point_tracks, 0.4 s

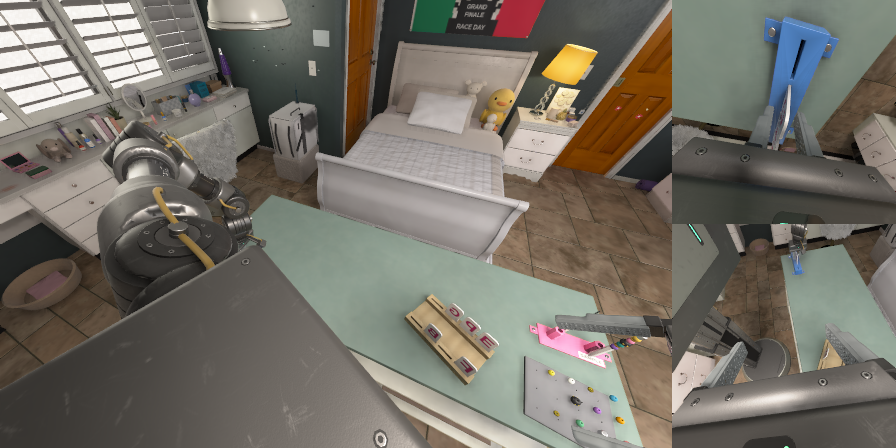R 278 171 265, -68 19 71, 40 -71 57, 110. L -371 112 886, -29 56 78, -41 66 -63, 30. Base. Camera 796, 0 -69 -72
0: (797.1, 414.1, 0.180)
1: (590.6, 444.0, 0.228)
2: (567.5, 318.4, 0.302)
10: (236.9, 236.1, 0.793)
11: (233.7, 257.0, 0.870)
12: (242.4, 247.5, 0.902)
base: (0.000, 0.000, 0.000)

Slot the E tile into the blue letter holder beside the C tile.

0: (797.4, 414.3, 0.180)
1: (590.8, 444.1, 0.228)
2: (567.6, 318.5, 0.302)
10: (236.1, 234.2, 0.786)
11: (232.8, 255.5, 0.863)
12: (241.7, 245.8, 0.895)
